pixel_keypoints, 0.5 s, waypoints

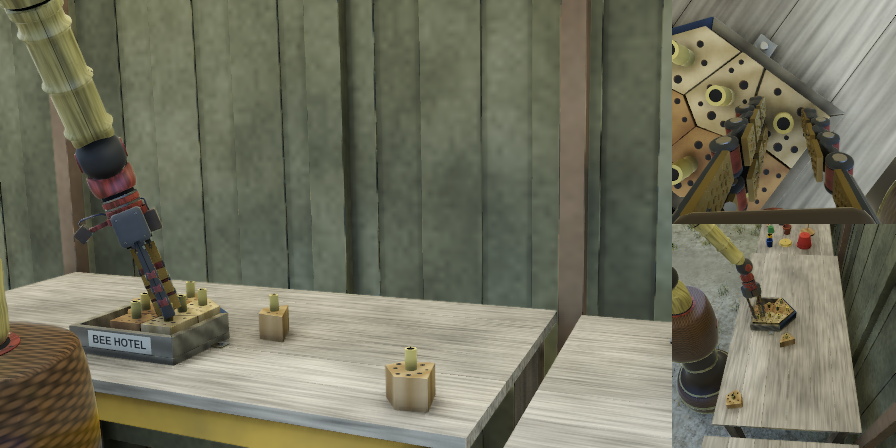R -298 139 1343, 34 92 20, 23 13 -97, 32. Camera 416, -3 -99 -15

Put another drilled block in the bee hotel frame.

R316491479342583481344592480
